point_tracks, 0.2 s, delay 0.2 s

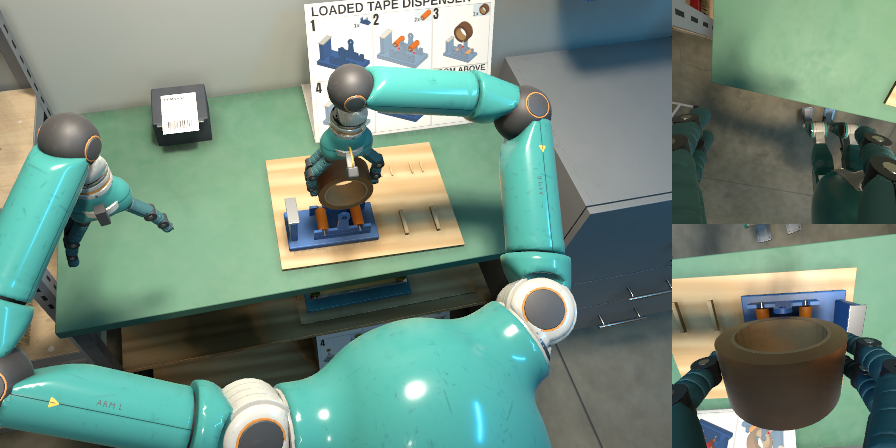R 13 -79 1091, -4 54 84, -98 13 -13, 97, tips 0 -59 146, 12 55 147, -12 55 147. L -343 24 932, -4 54 84, 92 -30 24, 126, tips 0 75 145, 12 -74 147, -12 -74 147. Base. Camera 1038, 4 -54 -84
0: (345.7, 137.2, 0.991)
1: (372.9, 176.5, 1.099)
2: (311.0, 183.9, 1.084)
3: (0.000, -0.059, 0.146)
4: (0.012, 0.055, 0.147)
5: (-0.012, 0.055, 0.147)
10: (95.9, 193.9, 0.831)
11: (164.2, 224.3, 0.950)
12: (70.8, 252.7, 0.914)
13: (0.000, 0.075, 0.145)
14: (0.012, -0.074, 0.147)
15: (-0.012, -0.074, 0.147)
base: (0.000, 0.000, 0.000)

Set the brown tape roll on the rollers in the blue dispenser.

0: (344.1, 155.2, 1.031)
1: (366.2, 192.0, 1.138)
2: (314.1, 198.2, 1.125)
3: (0.000, -0.040, 0.146)
4: (0.012, 0.043, 0.148)
5: (-0.012, 0.042, 0.148)
10: (96.0, 193.9, 0.832)
11: (164.2, 224.3, 0.950)
12: (70.8, 252.7, 0.914)
